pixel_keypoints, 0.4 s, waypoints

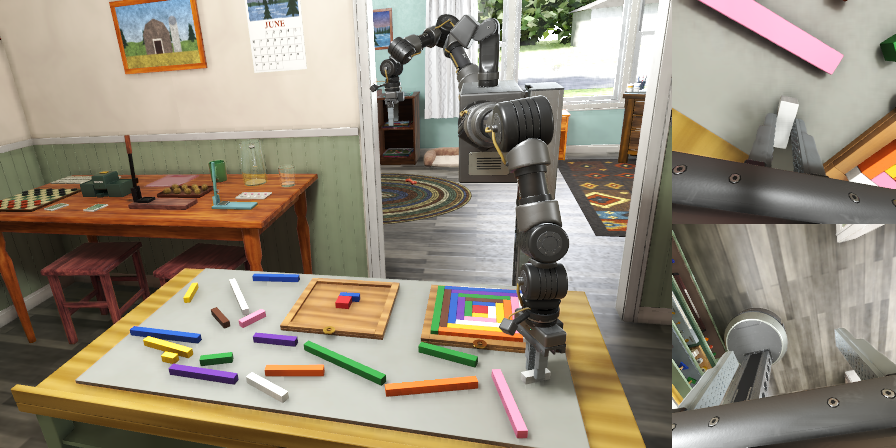R 239 -430 1981, 8 93 35, 27 -36 89, 110. L 420 305 1006, 8 93 35, -21 -33 92, 19. Base. Camera 711, -8 -93 -35

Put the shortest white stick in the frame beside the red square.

R555300500 L701632495693700490701711500 B500500500
